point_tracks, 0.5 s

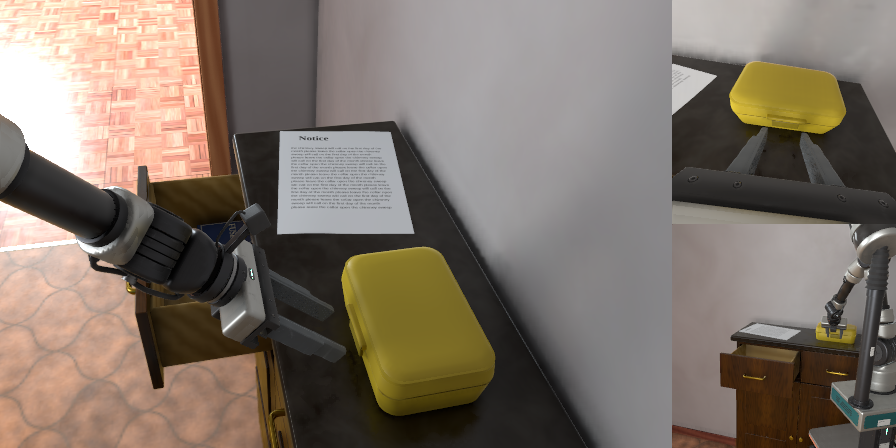R -11 141 812, 68 44 58, 22 63 -74, 60. Camera 883, 4 -77 -64
0: (257.5, 295.7, 0.742)
1: (320.2, 307.8, 0.842)
2: (333.1, 353.8, 0.782)

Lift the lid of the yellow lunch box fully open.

0: (279.2, 298.3, 0.753)
1: (338.3, 309.6, 0.853)
2: (352.7, 355.1, 0.794)
